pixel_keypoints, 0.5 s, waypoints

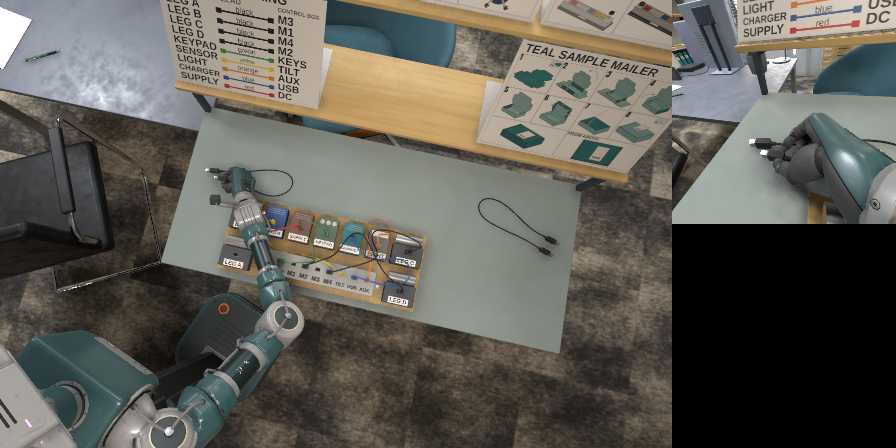R -343 -139 1323, -64 -10 77, 28 -96 11, 0, tips 16 36 124, 17 57 125, 6 43 73, -10 40 64, -21 39 58. Base. Camera 2155, -1 -16 -99

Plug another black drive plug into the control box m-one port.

R406430486387437487389424487t506540476i509462475m500500494r500500494l501501495 B500499500
